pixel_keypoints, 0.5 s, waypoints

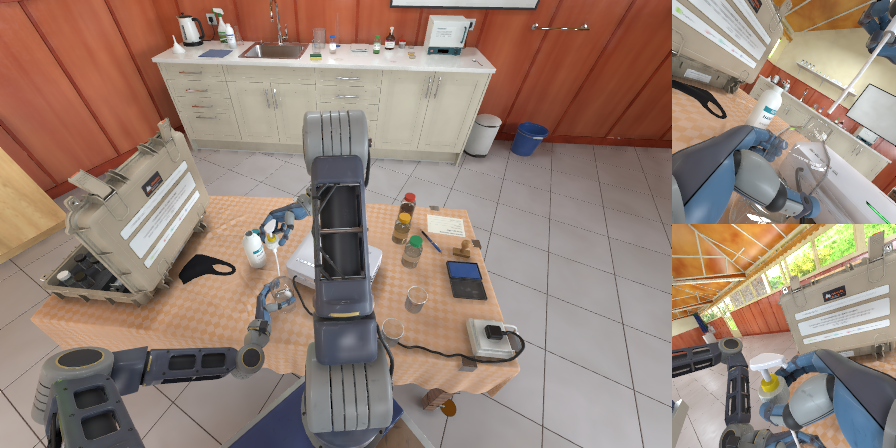R -159 40 691, -23 90 -38, -97 -17 20, 30, tips 13 18 104, 20 61 105, 5 61 105, -8 36 48. L -161 205 838, 72 -42 55, 69 53 -50, 66, tips 13 2 104, 18 -77 105, 3 -77 105, -11 -78 102. Camera 829, 0 -70 -72

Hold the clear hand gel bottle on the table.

R451464494443528496431523492t501507499i499496499m500497499r500500500 L412634503453609510441588495t500478499i500514499m500508500r500505500
